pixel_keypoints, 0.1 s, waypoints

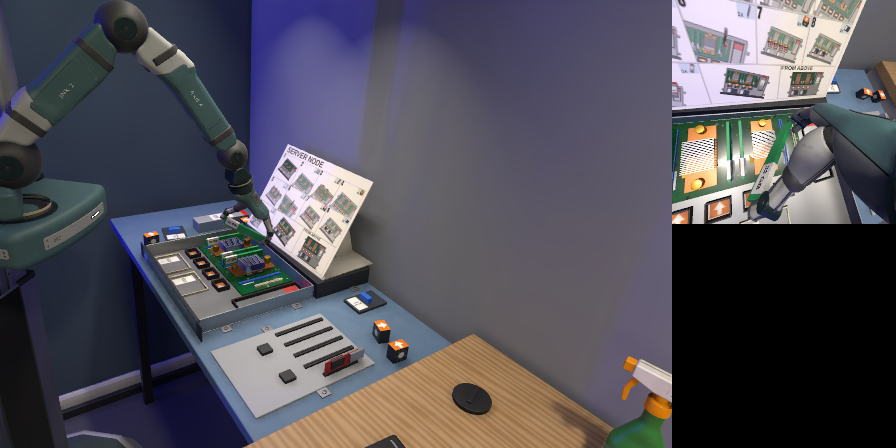R -253 15 1274, -47 68 56, 86 48 13, 96, tips 15 -22 117, 22 117 118, 4 109 122. Base. Camera 1548, 9 -91 -40

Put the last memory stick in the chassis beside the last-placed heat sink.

R426455501395503484435515501t499507502i499481506m500500500 B499500499
